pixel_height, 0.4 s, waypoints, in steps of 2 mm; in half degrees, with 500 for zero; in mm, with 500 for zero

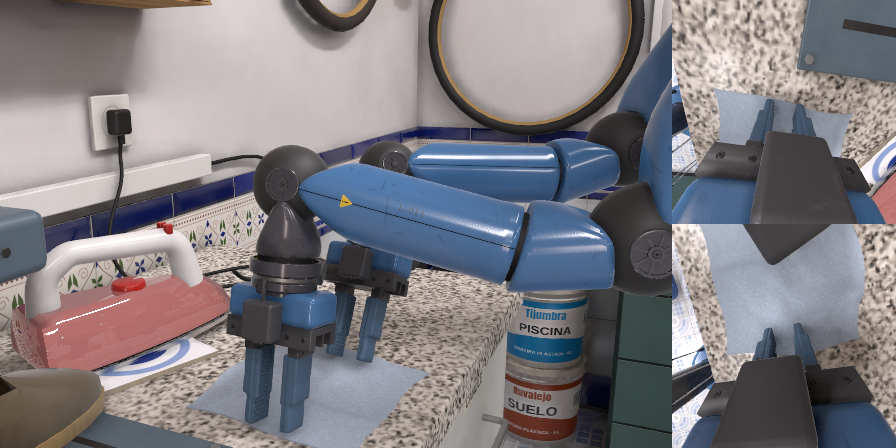R 14 330 751, -22 88 -42, -88 0 47, 28. L -64 332 606, -9 98 -17, -88 0 47, 29. Camera 1208, 0 23 97, 100 1 0

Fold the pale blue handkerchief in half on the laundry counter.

R350349438500501500490 L272413437500500500490
